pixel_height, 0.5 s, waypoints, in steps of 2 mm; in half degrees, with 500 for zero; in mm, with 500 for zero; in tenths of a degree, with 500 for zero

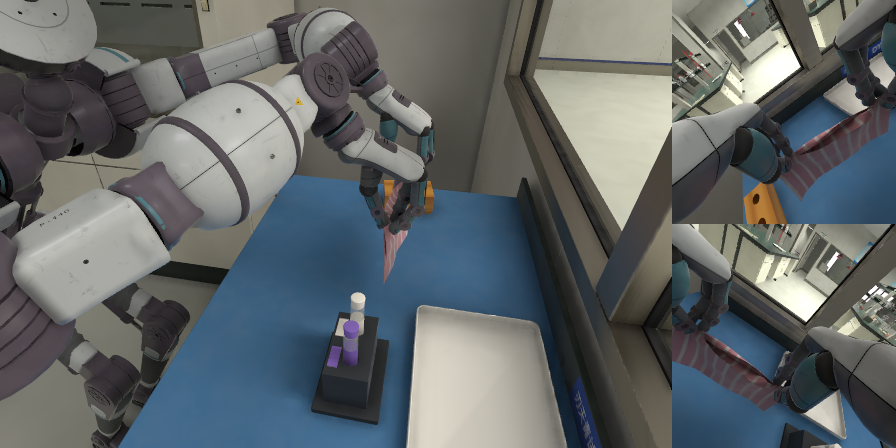R 95 404 591, 5 100 -1, 98 -5 -17, 0, tips 23 41 153, 33 61 155, 9 61 155. L 139 409 775, 5 100 -1, -95 5 29, 0, tips 24 -53 151, 33 -71 154, 8 -66 153. Base. Camera 1411, 0 57 82, 100 0 0

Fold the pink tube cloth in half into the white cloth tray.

R460251503499497493501t500514496i498494498m499493497 L456191500498498493500t499496498i500503499m500503499 B500500500
